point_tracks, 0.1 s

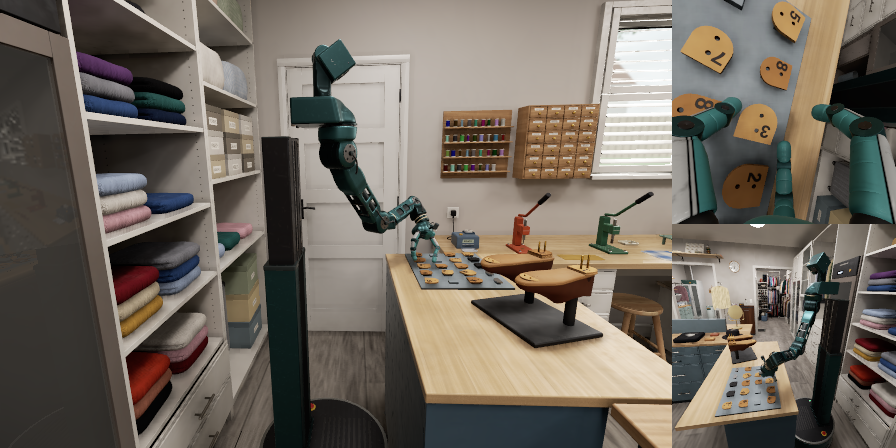R 354 138 1475, -25 92 -31, -96 -18 23, 74, tips 0 -63 152, 39 23 153, -23 14 152. Base. Camera 1433, -2 -98 -21
0: (422.6, 229.4, 1.512)
1: (429.0, 257.6, 1.464)
2: (406.8, 253.2, 1.486)
3: (0.000, -0.063, 0.152)
4: (0.039, 0.023, 0.153)
5: (-0.023, 0.014, 0.152)
base: (0.000, 0.000, 0.000)

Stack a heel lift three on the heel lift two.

0: (422.4, 234.3, 1.517)
1: (428.9, 262.6, 1.469)
2: (406.6, 258.1, 1.491)
3: (0.000, -0.063, 0.153)
4: (0.040, 0.023, 0.153)
